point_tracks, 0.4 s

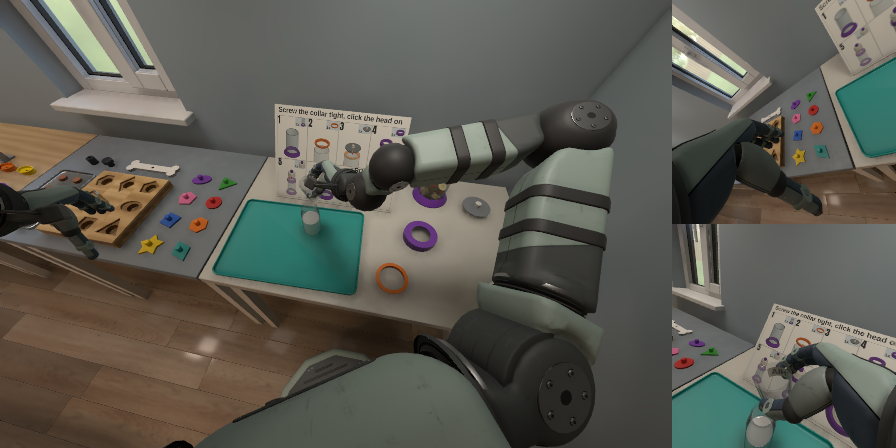R -60 -94 552, -63 30 71, 7 -89 45, 38, tips 13 13 104, 20 64 105, 5 63 105, -8 36 47. L -402 9 380, 0 58 81, 34 76 -55, 81, tips 13 10 103, 18 -89 104, 3 -89 105, -11 -90 102. Base. Head -20 54. Camera 612, 0 -59 -81
0: (342.5, 160.2, 0.466)
1: (309.1, 194.6, 0.539)
2: (312.0, 175.3, 0.565)
3: (0.013, 0.013, 0.104)
4: (0.020, 0.064, 0.105)
5: (0.005, 0.063, 0.105)
6: (-0.008, 0.036, 0.047)
10: (15.3, 174.3, 0.282)
11: (90.0, 252.8, 0.352)
12: (104.2, 206.6, 0.407)
13: (0.013, 0.010, 0.103)
14: (0.018, -0.089, 0.104)
15: (0.003, -0.089, 0.105)
16: (-0.011, -0.090, 0.102)
base: (0.000, 0.000, 0.000)
head: (-0.350, 0.943)

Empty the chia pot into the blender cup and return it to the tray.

0: (311.3, 187.9, 0.497)
1: (280.0, 214.9, 0.562)
2: (282.8, 200.8, 0.584)
3: (0.013, 0.023, 0.103)
4: (0.020, 0.059, 0.105)
5: (0.005, 0.058, 0.104)
6: (-0.008, 0.036, 0.046)
10: (15.6, 174.2, 0.282)
11: (90.3, 252.7, 0.352)
12: (104.4, 206.5, 0.407)
